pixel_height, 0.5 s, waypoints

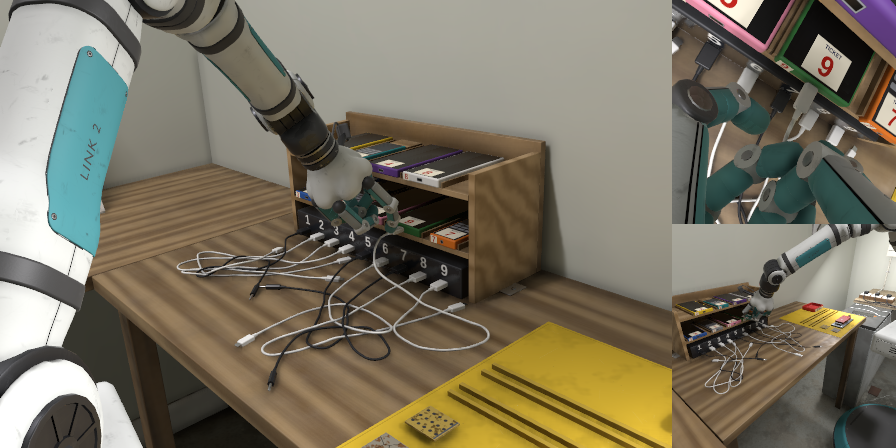R 32 357 959, 46 84 28, 36 11 -92, 31, tips 0 -29 137, -21 7 90, 17 23 147, 13 2 115, 10 -9 114. Base. Camera 459, -2 34 94, 100 7 0

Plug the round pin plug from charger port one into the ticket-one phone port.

R349225113492493506502t500500500i501499503m500500500r497485485l506514485 B500500500
